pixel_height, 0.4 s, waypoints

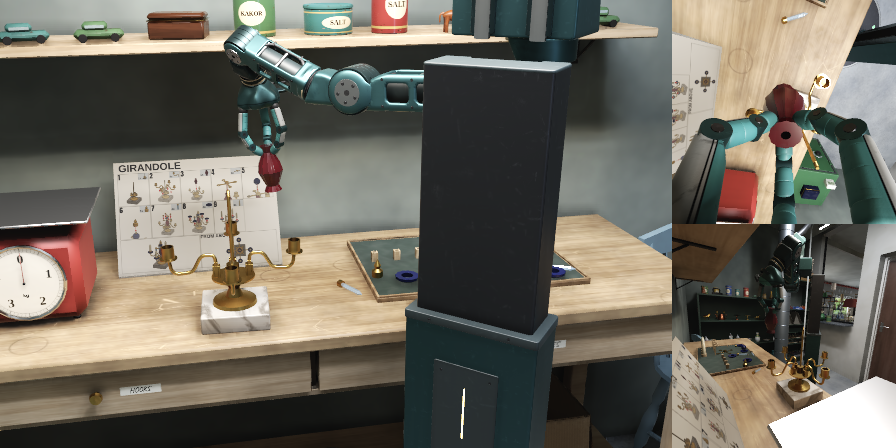R -160 396 1611, 13 99 -4, -4 -4 -100, 19, tips 0 -17 152, 16 9 152, -15 9 151. Base. Camera 761, 0 34 94, 100 1 0

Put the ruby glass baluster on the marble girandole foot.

R227129429502477514485t500520489i475485483m525486483 B500500500
